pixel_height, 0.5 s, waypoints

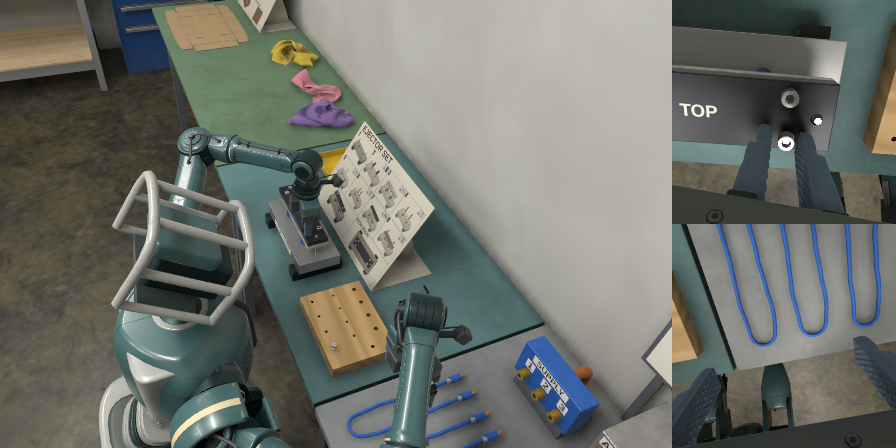R 173 893 532, 0 100 0, 40 0 -92, 110. L -31 992 1043, 0 100 0, 24 0 -97, 20. Base. Camera 1140, 3 68 73, 100 -5 0

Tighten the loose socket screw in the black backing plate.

R405380247 L306227147500376500500 B500500500
